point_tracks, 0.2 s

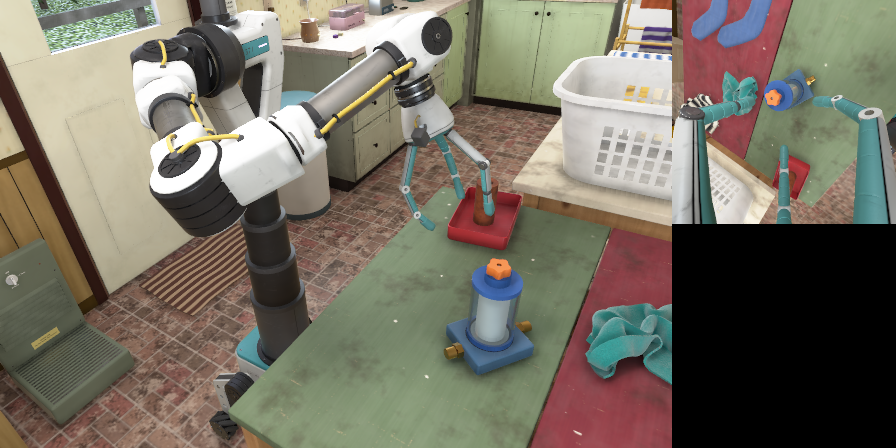R 211 -26 825, 41 82 39, -64 -4 77, 99, tips 0 -56 199, 48 28 199, -48 28 200. Camera 771, -7 -83 -56
0: (435.0, 145.7, 0.779)
1: (489.0, 208.3, 0.780)
2: (430.9, 207.2, 0.871)
3: (0.000, -0.056, 0.199)
4: (0.048, 0.028, 0.199)
5: (-0.048, 0.028, 0.200)

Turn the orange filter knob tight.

0: (424.5, 139.7, 0.781)
1: (481.4, 200.1, 0.777)
2: (424.9, 202.2, 0.871)
4: (0.049, 0.028, 0.199)
